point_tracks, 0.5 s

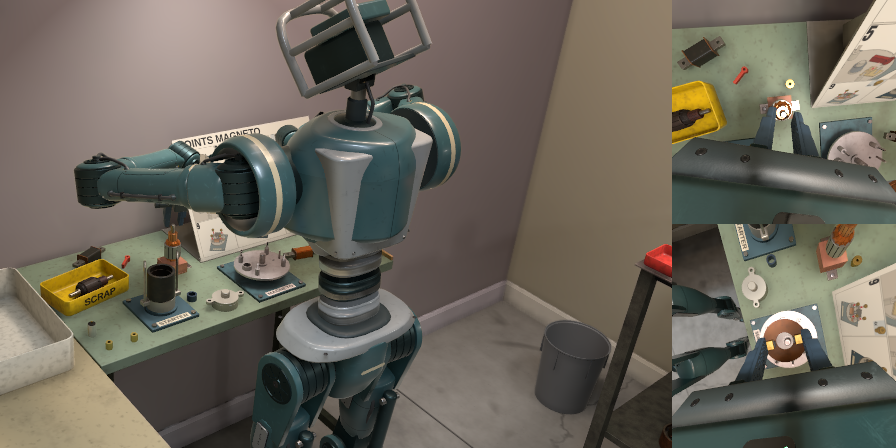R -185 -11 1955, -37 90 21, -63 -42 65, 47. L -392 -9 1955, -24 67 71, 91 -9 39, 22. Base. Camera 1891, 11 -88 -46
0: (276.5, 173.1, 1.930)
1: (266.7, 224.4, 1.933)
2: (250.8, 212.9, 1.977)
10: (177.7, 184.5, 1.870)
11: (181.3, 218.5, 1.963)
12: (163.9, 220.0, 1.946)
base: (0.000, 0.000, 0.000)

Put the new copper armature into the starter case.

0: (276.5, 173.0, 1.930)
1: (265.5, 223.5, 1.936)
2: (251.9, 213.7, 1.974)
10: (177.5, 190.9, 1.878)
11: (181.0, 224.3, 1.971)
12: (163.7, 225.9, 1.955)
